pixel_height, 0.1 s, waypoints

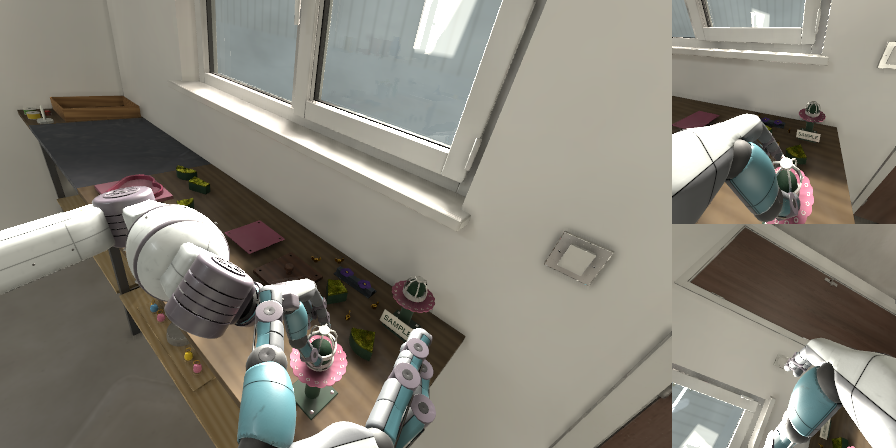R 41 229 197, 18 -8 98, 98 12 -17, 119, tips 21 -14 152, 30 130 154, 6 130 155. L 44 485 384, 53 84 -10, -19 0 -98, 35, tips 22 -19 153, 21 -96 155, 9 -54 84. Base. Camera 658, 8 52 85, 99 -15 0

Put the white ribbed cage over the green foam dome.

R342326428t500500500 L318342163500500500485t500495500i500505500m500500500 B501500500
